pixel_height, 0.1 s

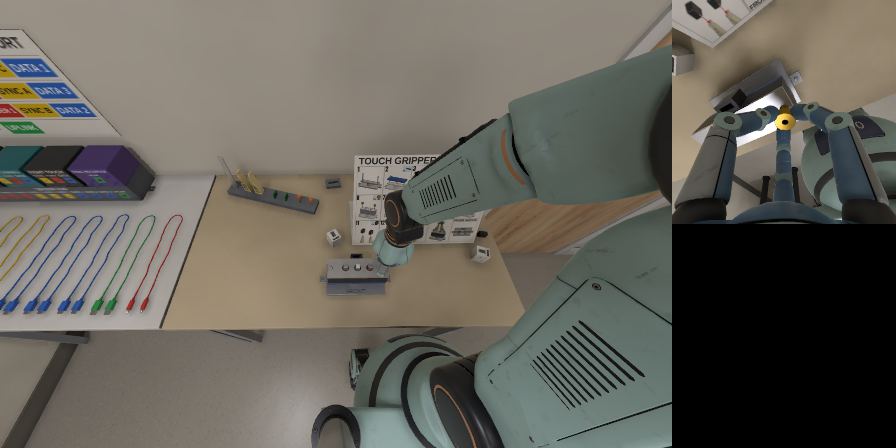R 133 576 235, 0 100 -1, 53 -1 -85, 16, tips 0 -15 146, 15 8 146, -14 7 145. Base. Head 0 58. Camera 705, 0 85 53, 100 0 0

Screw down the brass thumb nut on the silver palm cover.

R385262130500502500507t500529481i465478470m533482473 B500500500
